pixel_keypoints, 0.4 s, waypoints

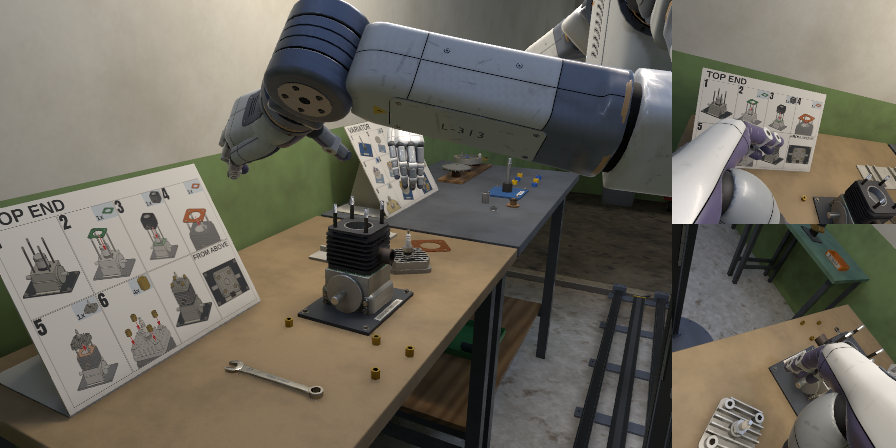R 173 -104 1232, 6 95 30, 2 29 -96, 96, tips 15 -12 123, 21 104 125, 4 106 125, -12 107 122, -28 104 102. L -49 -86 634, 30 32 90, 93 10 -35, 96, tips 15 12 123, 21 -106 124, 4 -106 125, -13 -107 122, -28 -104 102. Base. Camera 469, 0 -96 -29

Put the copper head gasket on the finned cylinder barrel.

R594414605587475598597495607t500500500i500502500m500500500r500500500l500500500 L411304500504392500413383500t500500500i500500500m500500500r500500500l500500500 B500500500
